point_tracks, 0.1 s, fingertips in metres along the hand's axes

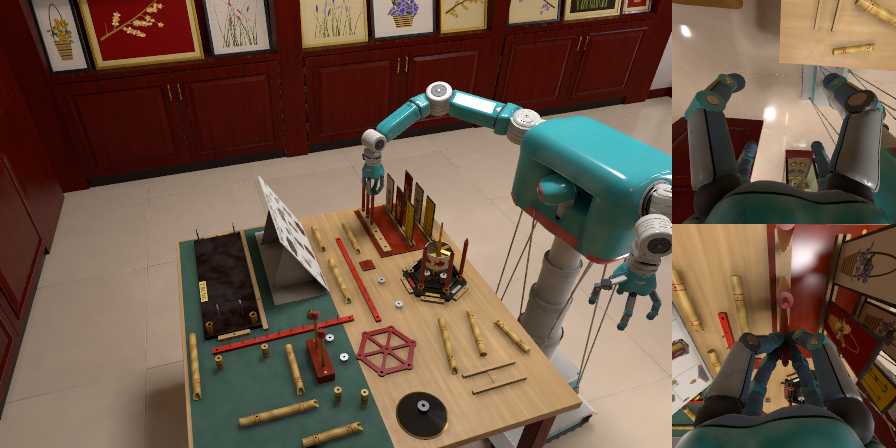R 141 -126 1857, 3 80 60, 89 26 -38, 7, tips 0 -9 123, 10 0 123, 0 11 123, -10 0 123. L 663 194 1126, 2 80 60, -91 -23 34, 106, tips 0 60 123, 59 0 123, 0 -60 124, -60 0 123. Base. Camera 1178, -2 -80 -59
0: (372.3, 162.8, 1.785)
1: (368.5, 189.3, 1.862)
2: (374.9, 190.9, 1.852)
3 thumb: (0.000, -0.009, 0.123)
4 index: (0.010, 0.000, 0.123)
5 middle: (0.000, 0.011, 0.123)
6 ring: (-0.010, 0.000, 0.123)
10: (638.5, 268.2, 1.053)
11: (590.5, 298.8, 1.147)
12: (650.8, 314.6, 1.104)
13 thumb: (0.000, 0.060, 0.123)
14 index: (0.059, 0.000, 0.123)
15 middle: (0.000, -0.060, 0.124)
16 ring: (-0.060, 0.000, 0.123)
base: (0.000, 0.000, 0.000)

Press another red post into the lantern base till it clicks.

0: (374.7, 158.0, 1.759)
1: (371.5, 185.3, 1.835)
2: (376.4, 186.5, 1.828)
3 thumb: (0.000, 0.012, 0.108)
4 index: (-0.020, 0.000, 0.100)
5 middle: (0.000, -0.020, 0.100)
6 ring: (0.017, 0.000, 0.101)
10: (638.6, 268.3, 1.053)
11: (590.5, 298.9, 1.147)
12: (650.9, 314.7, 1.104)
13 thumb: (0.000, 0.060, 0.124)
14 index: (0.060, 0.000, 0.123)
16 ring: (-0.060, 0.000, 0.124)
